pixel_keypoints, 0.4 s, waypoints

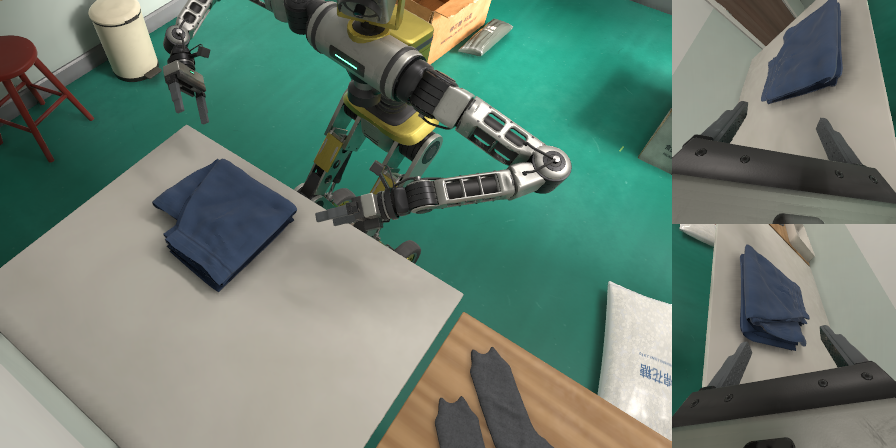R -369 -284 1283, 25 95 -16, -34 -7 -94, 96. L -13 -12 1118, -92 22 32, 34 8 94, 96. Base. Camera 1052, 2 -57 -82

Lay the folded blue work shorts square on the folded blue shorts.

R339252482363327489330304477 L552477456509502465489495449 B500500500
